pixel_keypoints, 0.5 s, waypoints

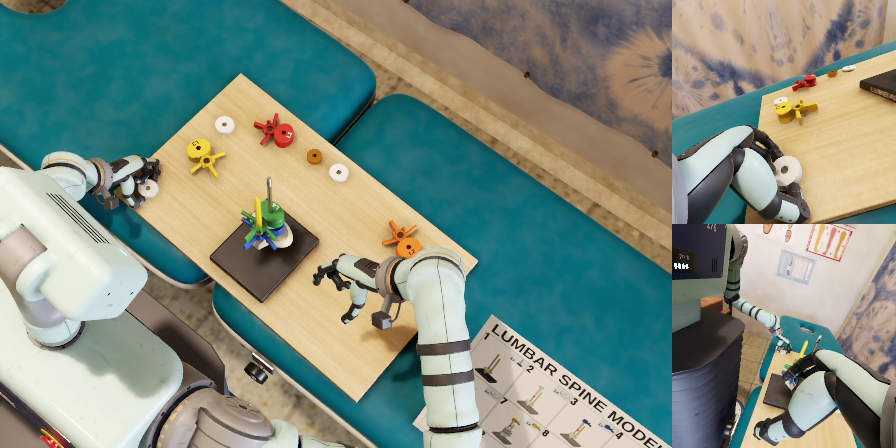R -6 111 1389, -42 59 69, -59 -75 28, 39, tips 13 4 105, 13 75 105, 5 36 63. L -349 -63 1751, 36 53 77, -45 82 -35, 22, tips 15 -14 90, 14 -61 91, 5 -37 59. Camera 2339, 4 -38 -92

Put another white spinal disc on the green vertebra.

R531540500506630500485588499t500500500i500500500m500500500 L279385489308454490319430489t499499500i500500500m500500500
